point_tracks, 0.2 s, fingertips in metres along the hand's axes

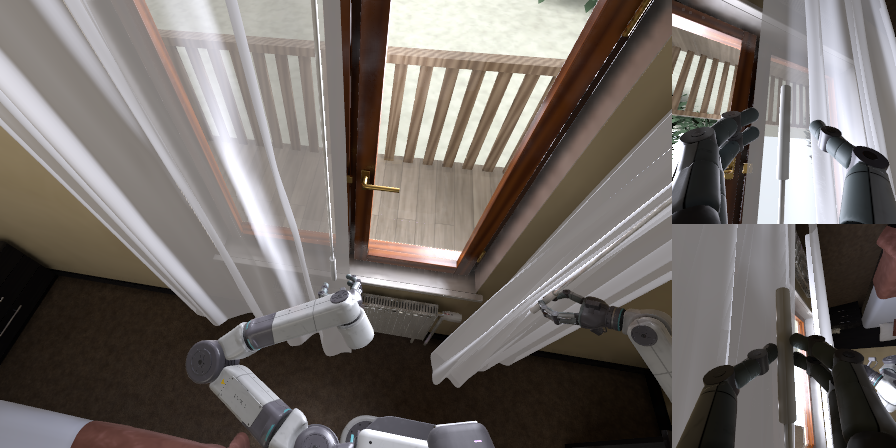R 609 226 1044, -64 -9 76, -60 68 -43, 10, tips 0 -14 145, 12 14 146, -12 13 146. L 6 181 1091, -17 -30 94, -97 21 -11, 56, tips 0 37 146, 12 -36 147, -12 -36 147. Camera 2210, -3 -55 -83
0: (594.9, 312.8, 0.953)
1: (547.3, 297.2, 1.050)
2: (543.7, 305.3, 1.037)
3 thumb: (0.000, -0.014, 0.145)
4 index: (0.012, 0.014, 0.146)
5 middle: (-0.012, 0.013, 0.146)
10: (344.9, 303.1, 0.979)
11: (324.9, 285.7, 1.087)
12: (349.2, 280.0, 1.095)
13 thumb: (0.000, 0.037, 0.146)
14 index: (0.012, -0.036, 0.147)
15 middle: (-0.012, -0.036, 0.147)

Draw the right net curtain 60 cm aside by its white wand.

0: (594.5, 312.9, 0.955)
1: (546.5, 298.8, 1.051)
2: (544.1, 304.1, 1.042)
3 thumb: (0.000, 0.007, 0.134)
4 index: (0.012, -0.002, 0.139)
5 middle: (-0.012, -0.003, 0.139)
10: (344.3, 303.2, 0.981)
11: (324.3, 285.8, 1.089)
12: (348.7, 280.1, 1.097)
